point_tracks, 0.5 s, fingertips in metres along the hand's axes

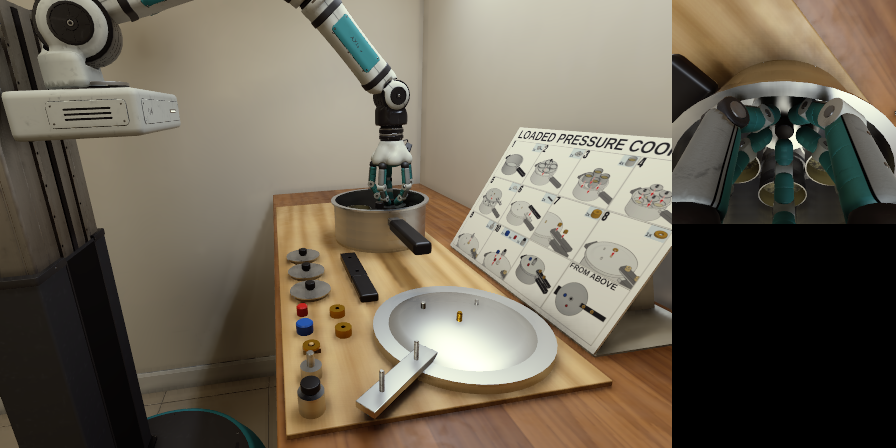R 143 -65 984, 4 95 30, 3 29 -96, 23, tips 0 -19 147, 19 -6 146, 12 16 146, -12 16 147, -19 -6 147. Base. Camera 328, -4 -95 -30
0: (390.2, 150.8, 0.948)
1: (389.0, 195.8, 1.005)
2: (391.7, 199.7, 0.963)
3 thumb: (0.000, -0.019, 0.147)
4 index: (0.019, -0.006, 0.146)
5 middle: (0.012, 0.016, 0.146)
6 ring: (-0.012, 0.016, 0.147)
7 little: (-0.019, -0.006, 0.147)
base: (0.000, 0.000, 0.000)

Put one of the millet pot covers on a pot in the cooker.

0: (388.6, 130.4, 0.931)
1: (387.5, 177.4, 0.987)
2: (390.1, 180.6, 0.946)
3 thumb: (0.000, -0.020, 0.147)
4 index: (0.019, -0.006, 0.147)
6 ring: (-0.011, 0.016, 0.146)
